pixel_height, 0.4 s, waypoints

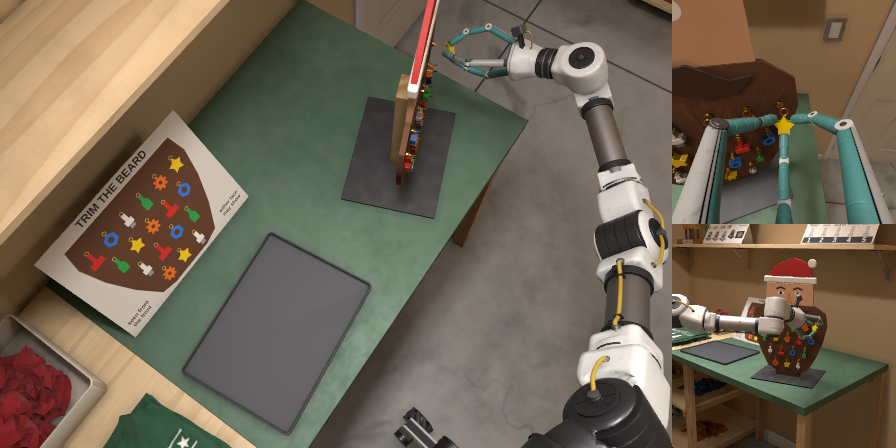R 213 1153 875, -79 40 46, 61 46 64, 23, tips 0 -17 198, 15 9 199, -16 10 199. Base. Camera 1415, -3 93 38, 100 3 0

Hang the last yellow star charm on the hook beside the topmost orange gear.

R442051256500500500485t500509498i487496496m515493495
